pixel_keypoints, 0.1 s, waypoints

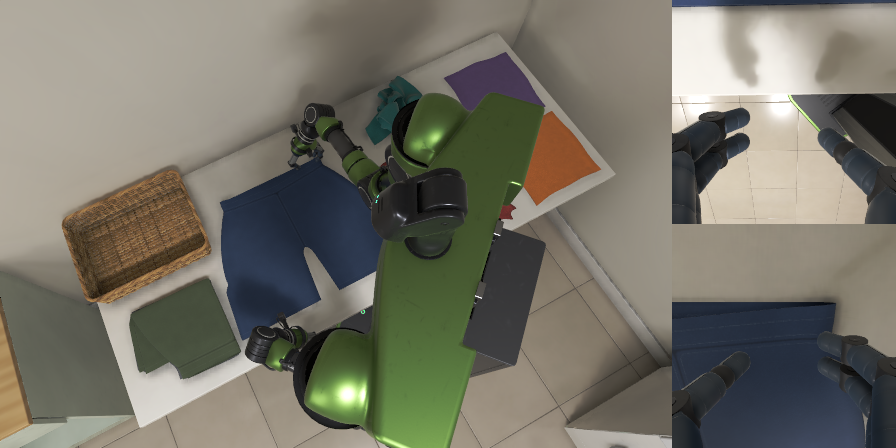R -102 -219 1683, 4 36 93, 84 -52 17, 55, tips 0 -37 145, 12 35 147, -12 35 147. L -119 368 1457, 3 36 93, 93 -35 11, 56, tips 0 37 146, 12 -36 147, -12 -36 147. Base. Camera 1560, -3 -36 -93

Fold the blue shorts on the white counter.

R468379502461415501481397502t500499500i500500500m500500500 L464653508480654508453669507t500500500i500501500m500501500 B500500500
